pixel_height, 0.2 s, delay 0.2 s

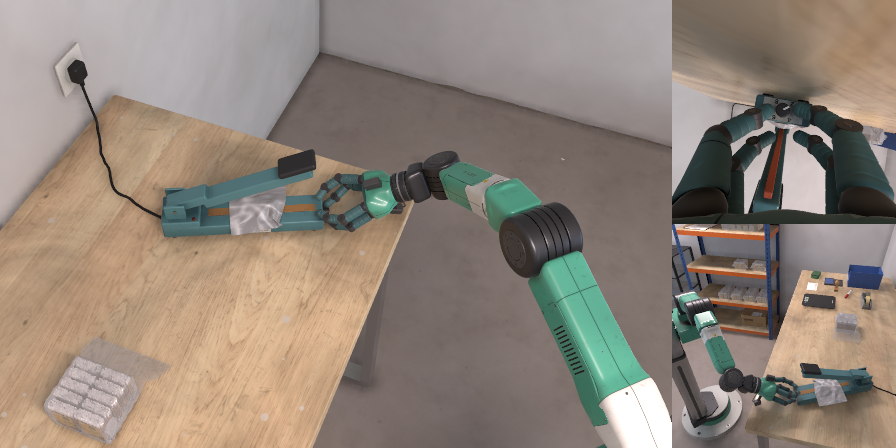R 8 1177 949, -90 44 2, 7 20 -98, 20, tips 19 -18 147, 18 18 146, -18 18 147, -18 -19 147. Camera 1214, 2 79 61, 100 -2 0

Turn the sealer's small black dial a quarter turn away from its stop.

R325209035526500502495t500505500i500496501m500495500r500505500
